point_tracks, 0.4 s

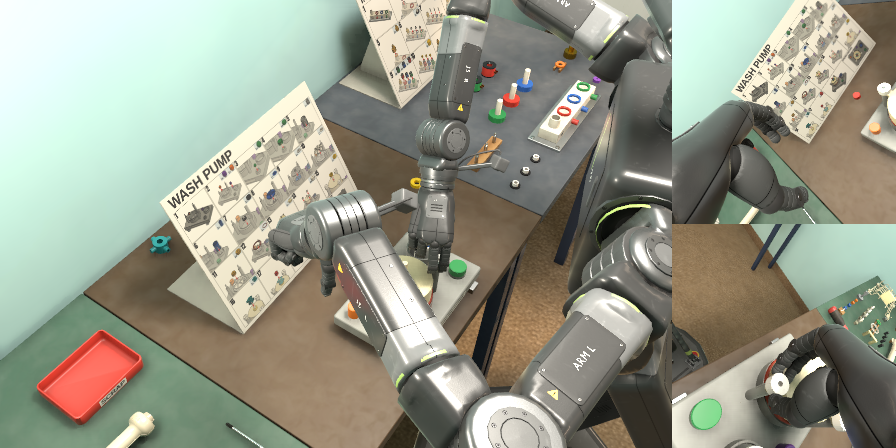R 182 65 1292, -1 69 72, -14 71 -69, 17, tips 13 28 124, 24 62 125, 6 60 125, -9 40 59, -21 40 53. L -34 64 1022, -1 69 72, 50 63 -59, 62, tips 15 -8 124, 24 -85 125, 7 -85 125, -10 -41 66, -22 -39 60. Base. Camera 1927, 1 -69 -72
0: (443.1, 212.3, 1.205)
1: (435.9, 251.1, 1.305)
2: (435.0, 266.6, 1.279)
3: (0.013, 0.028, 0.124)
4: (0.024, 0.062, 0.125)
5: (0.006, 0.060, 0.125)
6: (-0.009, 0.040, 0.059)
7: (-0.021, 0.040, 0.053)
10: (310.5, 208.9, 0.935)
11: (325.7, 287.4, 0.998)
12: (298.0, 249.2, 1.047)
13: (0.015, -0.008, 0.124)
14: (0.024, -0.085, 0.125)
15: (0.007, -0.085, 0.125)
16: (-0.010, -0.041, 0.066)
17: (-0.022, -0.039, 0.060)
base: (0.000, 0.000, 0.000)

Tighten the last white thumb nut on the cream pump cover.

0: (444.2, 212.1, 1.204)
1: (437.7, 254.4, 1.298)
2: (435.2, 263.3, 1.283)
3: (0.017, 0.040, 0.121)
4: (0.023, 0.057, 0.124)
5: (0.006, 0.055, 0.123)
6: (-0.010, 0.042, 0.056)
7: (-0.021, 0.041, 0.052)
10: (310.4, 208.7, 0.936)
11: (325.7, 287.3, 0.998)
12: (297.9, 248.9, 1.047)
14: (0.024, -0.086, 0.125)
17: (-0.021, -0.039, 0.060)
